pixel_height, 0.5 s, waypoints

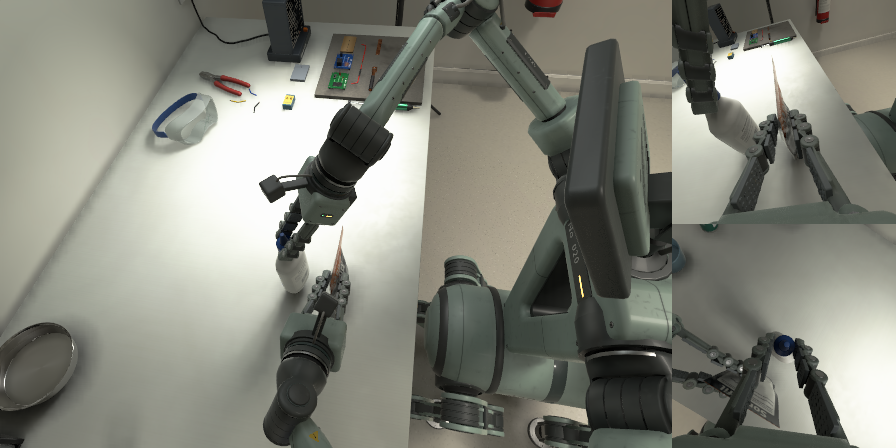R -109 533 305, -49 86 -9, -18 0 98, 29. L -35 591 254, 17 50 85, 98 0 -20, 19. Camera 705, -5 84 53, 100 5 0

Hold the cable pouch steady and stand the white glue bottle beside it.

R287250151499500500494 L333282115500500500498
